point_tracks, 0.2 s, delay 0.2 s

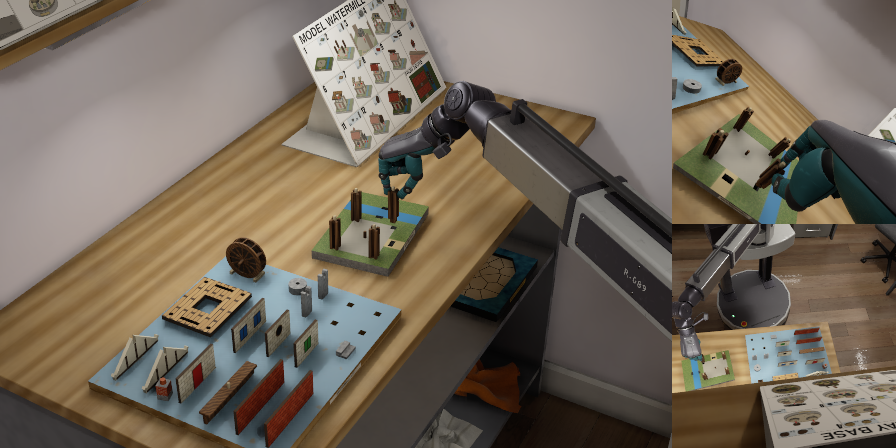R 111 -60 1878, -5 83 56, -92 -26 31, 0, tips 15 38 121, 16 64 122, 7 33 70, -8 28 65, -17 31 57. Base. Camera 1954, -2 -83 -56
0: (400.9, 132.8, 1.811)
1: (400.7, 191.5, 1.875)
2: (390.5, 188.8, 1.882)
3: (0.015, 0.038, 0.121)
4: (0.016, 0.064, 0.122)
5: (0.007, 0.033, 0.070)
6: (-0.008, 0.028, 0.065)
7: (-0.017, 0.031, 0.057)
base: (0.000, 0.000, 0.000)

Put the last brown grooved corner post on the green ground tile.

0: (400.7, 134.4, 1.827)
1: (400.2, 192.3, 1.892)
2: (390.0, 189.6, 1.897)
3: (0.016, 0.052, 0.115)
4: (0.018, 0.050, 0.118)
6: (-0.008, 0.029, 0.063)
7: (-0.016, 0.031, 0.058)
